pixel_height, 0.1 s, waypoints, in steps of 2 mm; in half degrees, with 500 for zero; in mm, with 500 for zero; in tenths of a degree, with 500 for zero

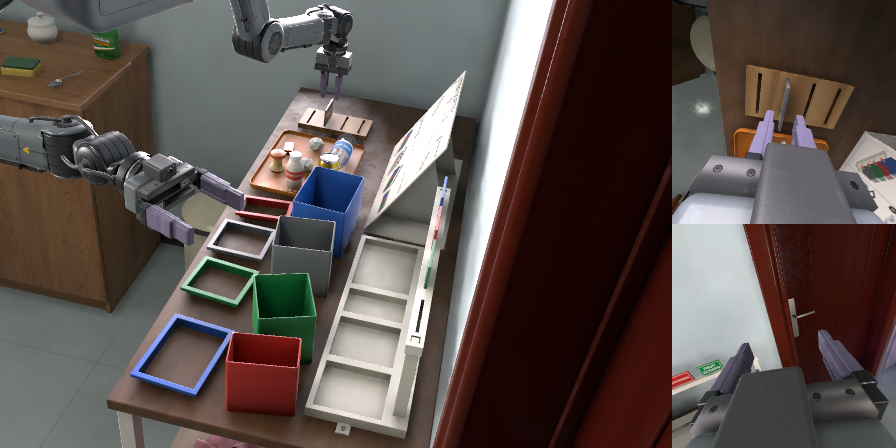R -122 602 816, 83 4 -56, -56 0 -83, 94. L 65 916 1862, 0 100 -1, 97 0 -25, 29. Base. Camera 1797, 5 59 80, 100 -9 0

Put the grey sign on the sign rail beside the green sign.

R210215597 L328105421 B500500500
